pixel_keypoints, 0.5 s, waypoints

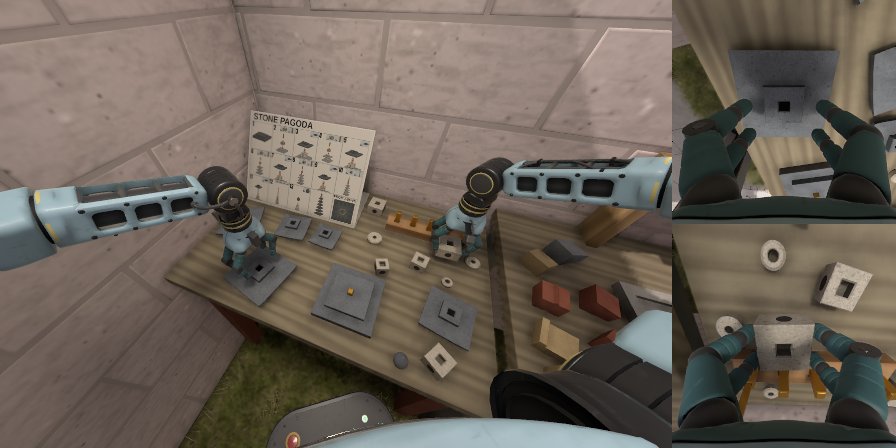R 313 55 616, 0 68 74, -95 -24 22, 52, tips 19 -34 131, 19 34 131, -19 34 131, -19 -34 131. L -204 88 566, 0 68 73, 57 -60 56, 66, tips 19 41 131, 19 -41 132, -19 -41 132, -19 41 131. Base. Camera 1253, 0 -68 -74

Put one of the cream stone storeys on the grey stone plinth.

R605471332600532359575522357t500520495i500470491m500470491r500530491 L404503500432533503404571496t500500500i500500500m500500500r500500500 B500500500
